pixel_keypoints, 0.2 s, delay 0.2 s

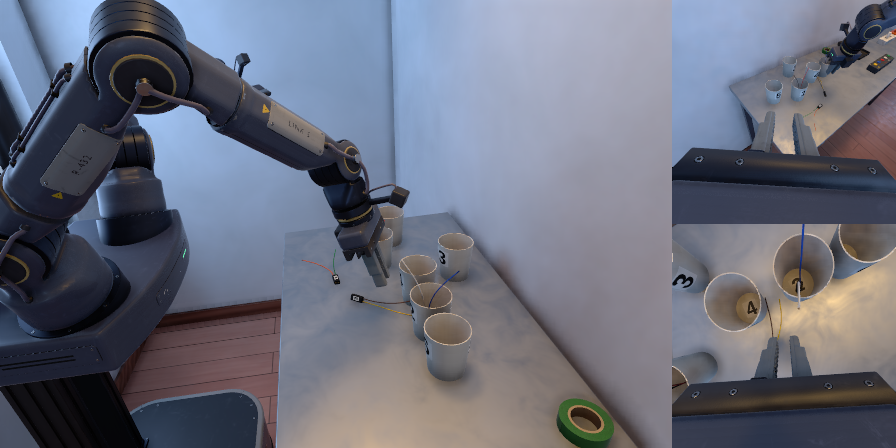R 82 94 720, 38 86 35, -30 47 -83, 14. L -155 -266 1010, 75 60 -28, -59 42 -69, 22. Camera 511, -9 -88 -46

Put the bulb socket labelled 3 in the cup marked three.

R533518514556592515553609515 L406307500
